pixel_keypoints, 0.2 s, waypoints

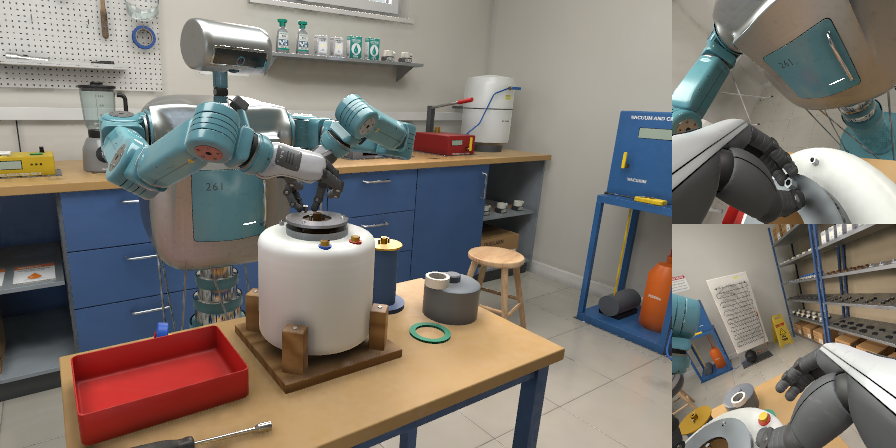R -38 -67 848, 18 35 92, 97 9 -23, 44, tips 15 17 124, 21 76 126, 4 77 126. L -63 -41 1044, -3 97 26, 98 7 -17, 16, tips 16 -32 125, 24 -62 126, 7 -62 126. Base. Camera 1243, 3 -97 -26

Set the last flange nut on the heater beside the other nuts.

R461393500461440500495444500t500500500i500500500m500500500 L471389500475471501466470499t499491500i500510500m500506500 B500500500
